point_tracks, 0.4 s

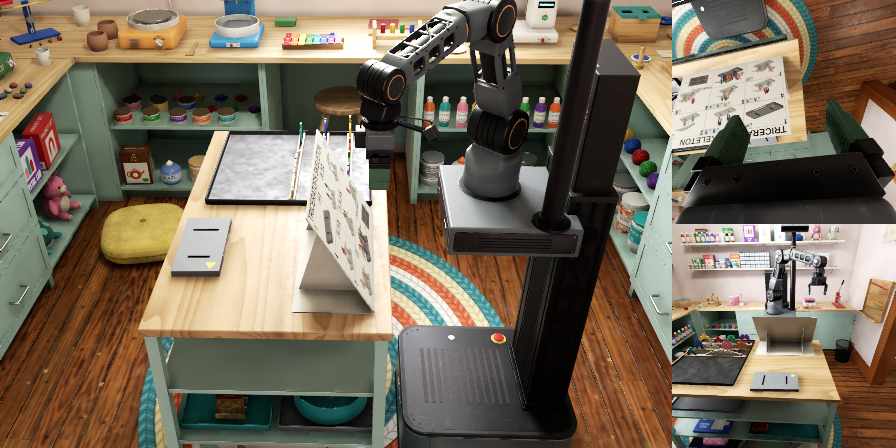R 85 -108 1429, 1 83 56, -3 56 -83, 94. Base. Camera 1879, -1 -83 -56
0: (379.3, 114.7, 1.362)
1: (377.1, 155.6, 1.476)
2: (378.1, 184.0, 1.382)
base: (0.000, 0.000, 0.000)

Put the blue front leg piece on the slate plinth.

0: (378.5, 115.8, 1.359)
1: (376.4, 156.6, 1.474)
2: (377.3, 185.2, 1.380)
base: (0.041, 0.000, 0.001)
